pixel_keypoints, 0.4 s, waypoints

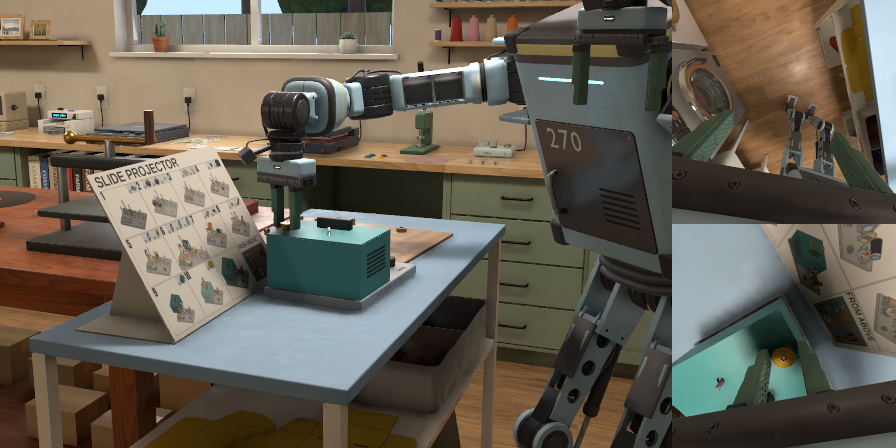R -92 -4 1593, 0 98 21, -75 -14 64, 32. L 382 -171 1157, 0 98 22, -56 -18 81, 110. Base. Camera 1282, 0 -98 -22

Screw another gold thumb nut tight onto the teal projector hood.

R450401500454496507447495494 L783178500
